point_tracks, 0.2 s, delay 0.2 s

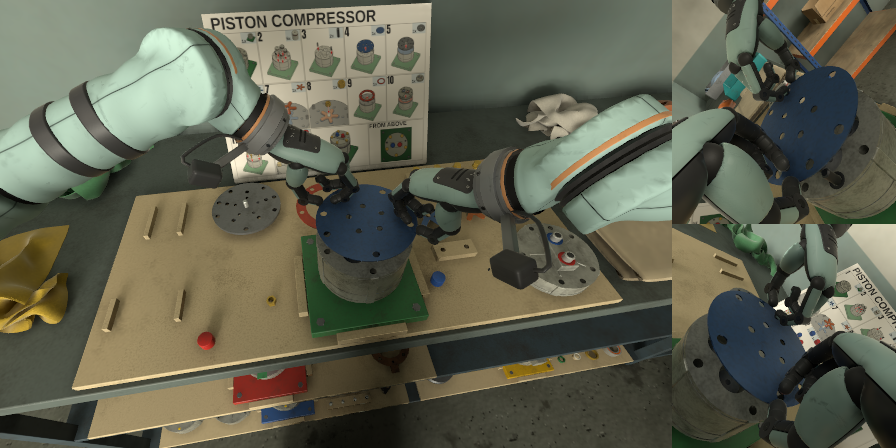R 94 5 381, -9 55 83, -67 -65 36, 1, tips 14 29 90, 15 50 91, 5 36 63. L -11 -27 408, 12 62 77, -99 11 7, 2, tips 14 -28 91, 15 -49 91, 5 -37 62. Base. Head -1 37. Camera 460, 0 -63 -78
0: (451.3, 154.9, 0.282)
1: (418.7, 232.4, 0.377)
2: (405.4, 221.0, 0.385)
3: (0.014, 0.029, 0.090)
4: (0.015, 0.050, 0.091)
5: (0.005, 0.036, 0.063)
10: (310.2, 122.9, 0.315)
11: (318.6, 203.4, 0.409)
12: (335.1, 201.5, 0.407)
13: (0.014, -0.028, 0.091)
14: (0.015, -0.049, 0.091)
15: (0.005, -0.037, 0.062)
base: (0.000, 0.000, 0.000)
head: (-0.017, 0.646)

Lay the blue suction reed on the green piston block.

0: (448.3, 167.3, 0.289)
1: (415.4, 237.7, 0.387)
2: (403.4, 227.1, 0.394)
3: (0.017, 0.036, 0.087)
4: (0.014, 0.051, 0.092)
5: (0.005, 0.036, 0.062)
10: (312.5, 133.2, 0.319)
11: (320.2, 208.8, 0.414)
12: (335.2, 207.0, 0.413)
13: (0.017, -0.037, 0.086)
14: (0.014, -0.051, 0.092)
